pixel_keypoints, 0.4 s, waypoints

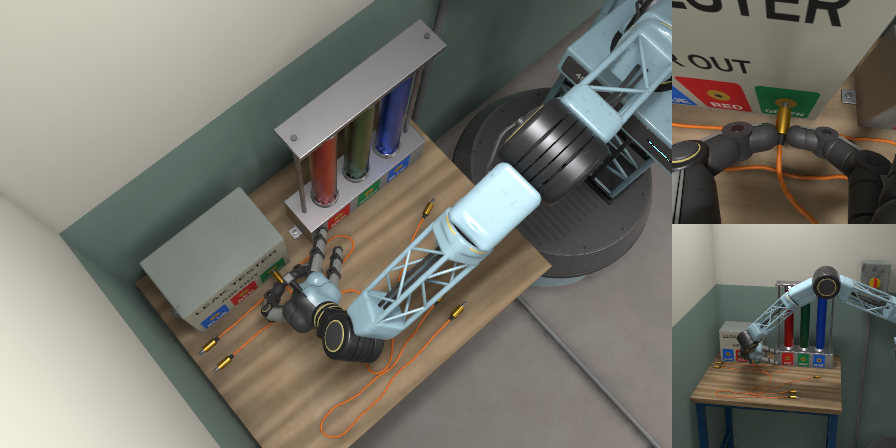R -108 118 1419, -50 -29 82, 72 -67 20, 7, tips 0 -18 158, 30 125 156, 0 12 161, -30 127 155. Base. Camera 1448, 0 -29 -96

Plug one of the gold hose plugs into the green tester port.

R470611502440583502446573501t500523484i500501499m500465471r500500500 B500500500
